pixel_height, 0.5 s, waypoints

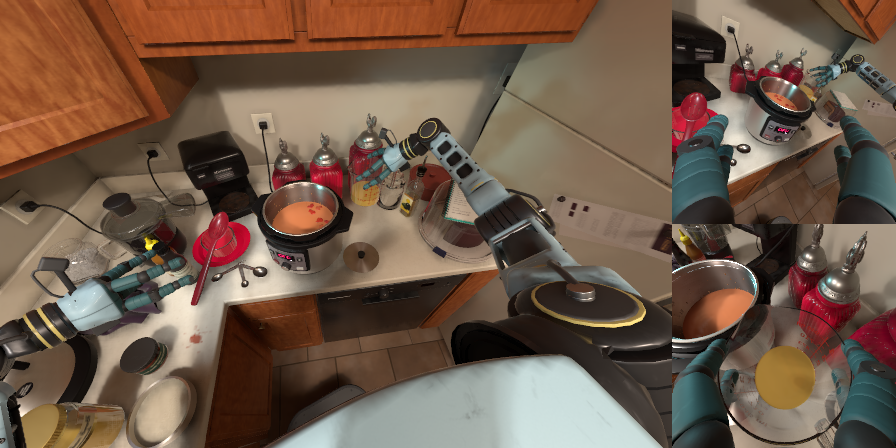R 108 448 615, -68 69 24, 34 0 94, 112, tips 20 -65 131, 19 68 130, -19 63 131, -19 -61 132. L -327 380 217, 53 30 80, 83 -41 -39, 112, tips 19 66 131, 19 -66 131, -19 -66 131, -19 66 131. Base. Head -25 49. Camera 730, 0 76 65, 100 0 0

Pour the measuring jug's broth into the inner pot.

R356145380502473496491t499519504i500468506m500465504r500535503 L164267349500500500500 B500500499
